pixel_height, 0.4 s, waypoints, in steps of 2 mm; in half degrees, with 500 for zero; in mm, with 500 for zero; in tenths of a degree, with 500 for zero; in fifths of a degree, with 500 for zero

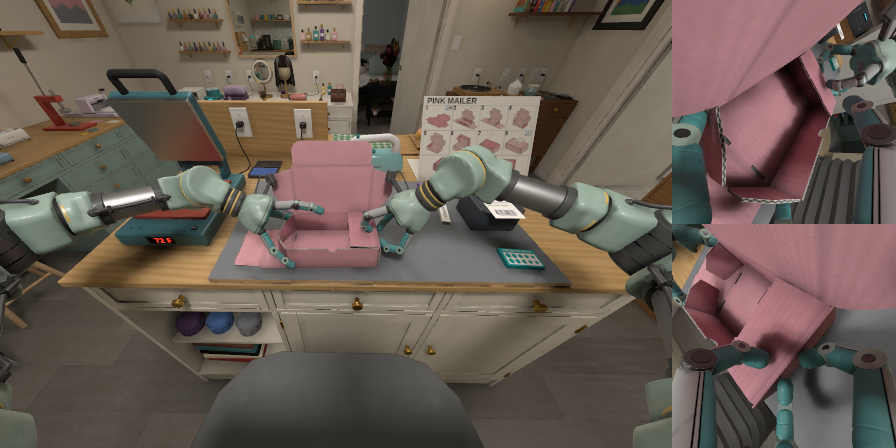R 94 383 399, -58 80 15, 82 56 12, 35, tips 0 -26 129, 22 14 131, -21 14 131. L -83 375 404, 84 54 4, 54 -84 -4, 142, tips 0 79 147, 73 -42 144, -72 -44 144. Base. Head 1 41. Camera 1310, 0 66 75, 100 0 0

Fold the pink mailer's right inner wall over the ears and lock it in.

R372239455500506464496t500502502i498497499m501498499 L302231466501500500492t500500500i447509505m556503503 B500500500
